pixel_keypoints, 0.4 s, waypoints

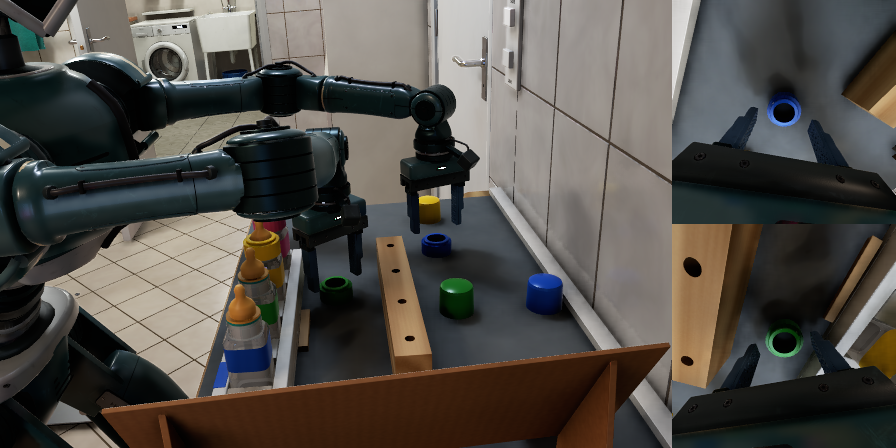R -2 82 977, 8 92 39, -81 29 -51, 72. L 178 -5 1093, 8 92 39, -94 20 -27, 71. Base. Camera 509, -8 -92 -39

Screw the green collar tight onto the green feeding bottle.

R493492509517583504481605515 L597399500 B500500500
